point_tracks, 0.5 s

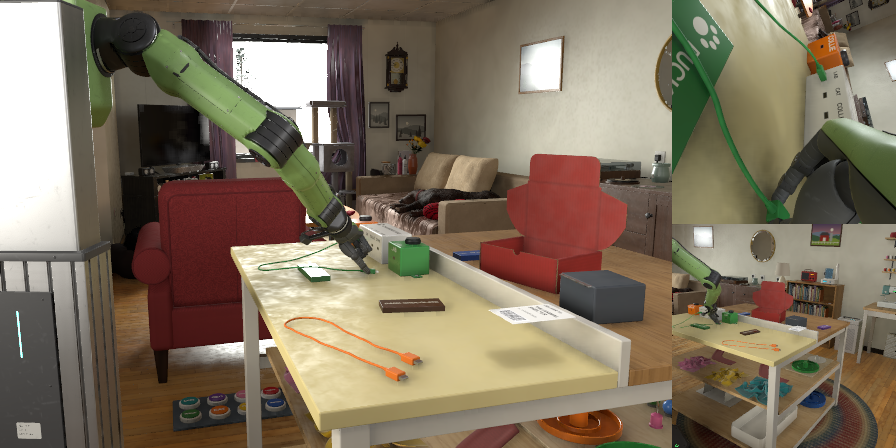R 76 112 1563, 56 82 12, 7 -19 98, 5, tips 13 31 124, 19 58 126, 6 44 71, -10 40 63. Base. Camera 387, -1 -99 -17
0: (338.8, 228.4, 1.549)
1: (364.7, 268.1, 1.551)
2: (364.9, 265.5, 1.575)
3: (0.013, 0.031, 0.124)
4: (0.019, 0.058, 0.126)
5: (0.006, 0.044, 0.071)
6: (-0.010, 0.040, 0.063)
base: (0.000, 0.000, 0.000)

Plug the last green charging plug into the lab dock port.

0: (338.5, 213.3, 1.544)
1: (364.5, 253.0, 1.547)
2: (364.6, 251.3, 1.566)
3: (0.017, 0.043, 0.120)
4: (0.018, 0.046, 0.121)
5: (0.006, 0.044, 0.066)
6: (-0.010, 0.041, 0.058)
